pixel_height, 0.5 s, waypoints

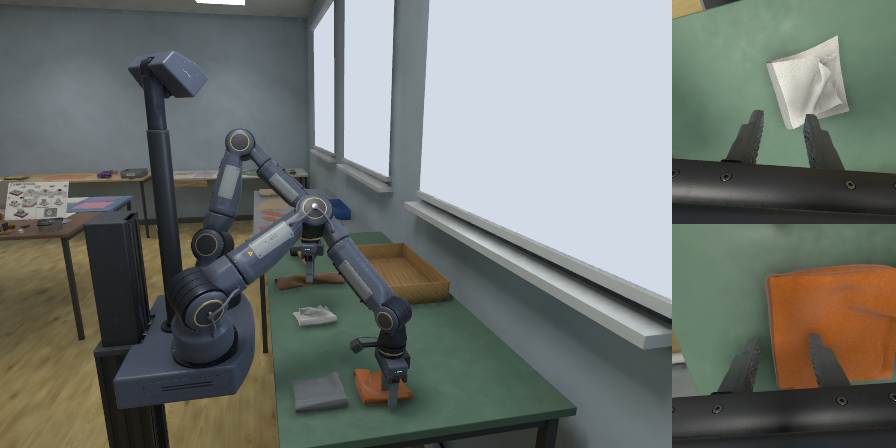R 131 664 879, -1 100 5, -19 -5 98, 47. L -86 517 1292, -1 99 -10, 10 10 99, 38. Base. Camera 688, 0 25 97, 100 0 0

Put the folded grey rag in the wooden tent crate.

R388396015500500500500 L310276171500500500501 B500500500
